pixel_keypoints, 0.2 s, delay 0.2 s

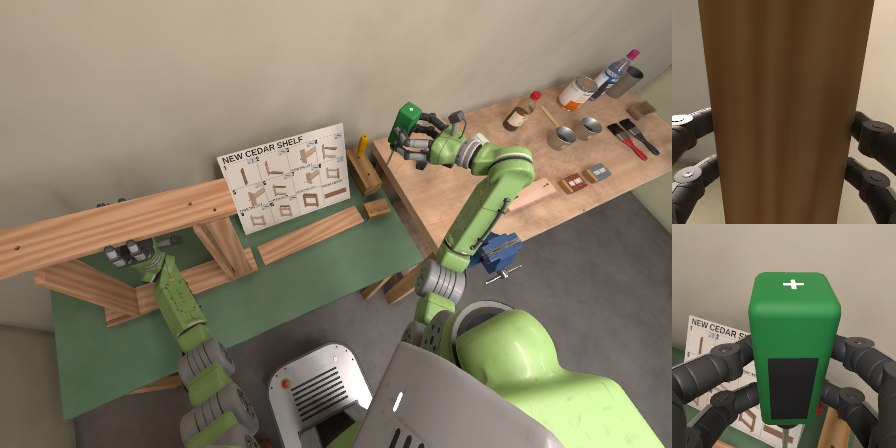R 164 -225 737, -74 -46 49, 65 -67 36, 34, tips 19 -21 144, 18 29 147, -18 28 147, -18 -22 143. L -436 4 608, 18 -46 -87, -41 -84 36, 82, tips 18 48 146, 18 -50 146, -18 -50 147, -18 48 146. Base. Camera 1035, 11 -43 -90

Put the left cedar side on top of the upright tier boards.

R612385500562366503571353496t500539477i499442462m498443464r499551460 L305538505278478501285532510t500465493i500554486m500552487r500448485 B500500500
